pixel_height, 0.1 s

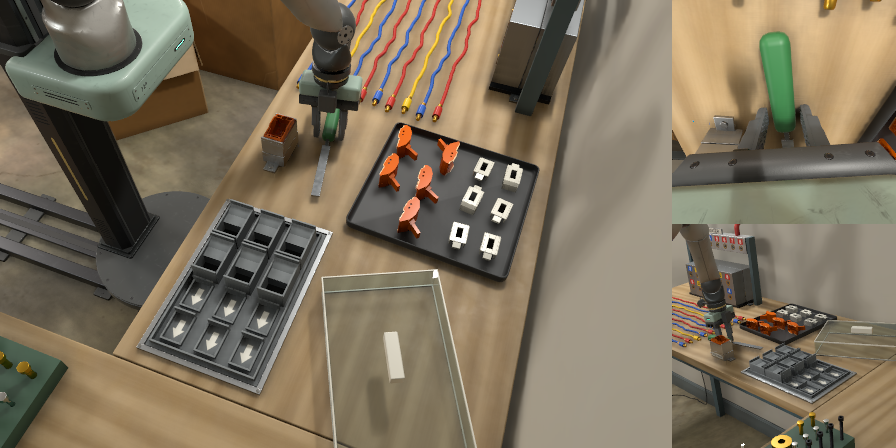R 1 800 785, -2 99 -13, 99 0 -17, 38. Base. Camera 814, 1 82 57, 100 -2 0

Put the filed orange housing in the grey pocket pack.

R328129019500500500500
